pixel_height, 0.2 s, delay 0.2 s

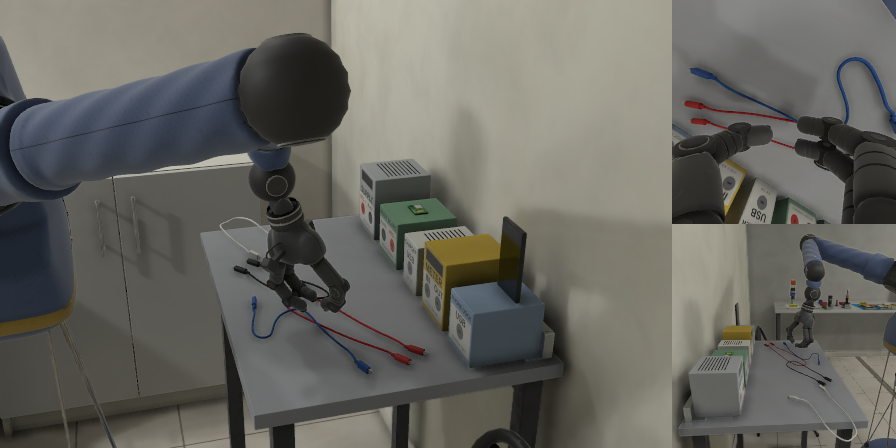R -34 726 1263, 27 96 8, -77 17 61, 26, tips 0 -25 159, 15 24 160, -15 24 160. Camera 778, 0 41 91, 100 0 0

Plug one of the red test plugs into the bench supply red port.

R341312054515561507499t500500500i500500500m500501500
